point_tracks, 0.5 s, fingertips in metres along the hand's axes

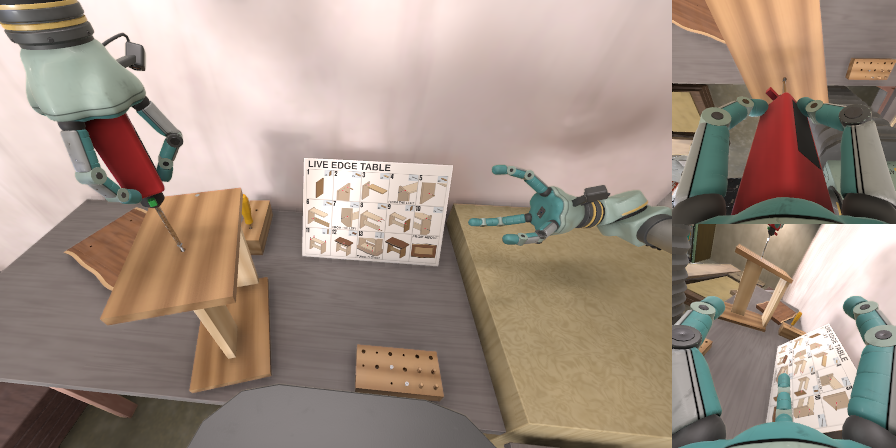R 303 -26 526, -100 -3 3, 4 -68 73, 134, tips 0 -75 147, 65 38 147, -65 37 147. L -250 -60 352, 0 70 71, 90 -30 31, 39, tips 0 24 145, 20 -17 145, -30 -10 146. Base. Head 5 44. Camera 1537, 0 -72 -69
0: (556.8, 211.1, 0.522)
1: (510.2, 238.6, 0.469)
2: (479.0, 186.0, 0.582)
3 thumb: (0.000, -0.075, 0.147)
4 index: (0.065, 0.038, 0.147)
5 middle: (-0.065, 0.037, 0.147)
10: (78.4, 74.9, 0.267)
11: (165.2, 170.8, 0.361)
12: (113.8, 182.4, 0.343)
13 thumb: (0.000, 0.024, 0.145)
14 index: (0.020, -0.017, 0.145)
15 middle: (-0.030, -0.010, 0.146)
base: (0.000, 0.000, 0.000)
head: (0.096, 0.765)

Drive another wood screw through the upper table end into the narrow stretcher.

0: (556.9, 211.1, 0.523)
1: (510.4, 238.7, 0.469)
2: (479.1, 186.0, 0.582)
3 thumb: (0.000, -0.075, 0.146)
4 index: (0.066, 0.038, 0.147)
5 middle: (-0.066, 0.038, 0.147)
10: (89.8, 94.0, 0.279)
11: (165.1, 183.5, 0.371)
12: (128.4, 192.2, 0.358)
13 thumb: (0.000, -0.008, 0.126)
14 index: (-0.018, 0.011, 0.113)
15 middle: (0.016, 0.009, 0.114)
head: (0.094, 0.764)
